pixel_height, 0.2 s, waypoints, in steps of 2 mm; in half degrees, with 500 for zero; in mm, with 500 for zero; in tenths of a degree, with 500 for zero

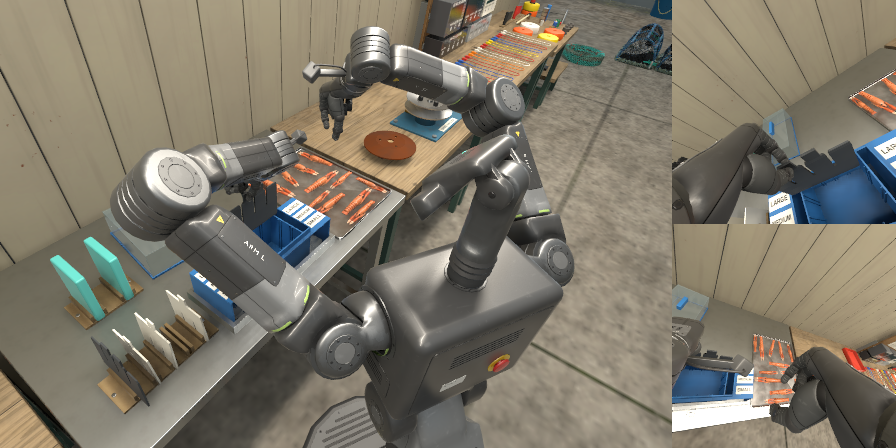R 22 444 785, 1 100 0, -41 0 91, 19, tips 15 23 124, 15 71 125, 7 44 75, -10 40 66, -21 39 59. L -170 620 750, -4 99 10, 84 9 -53, 0, tips 15 -41 124, 16 -55 125, 7 -45 63, -10 -42 56, -22 -42 51. Base. Camera 1753, 5 68 73, 100 -7 0

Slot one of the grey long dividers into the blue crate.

R330128654500500500500t500500500i500500500m500500500r500500500l500500500 L250194563500500500500t502487495i502512496m500501501r500500500l500500500 B500500500
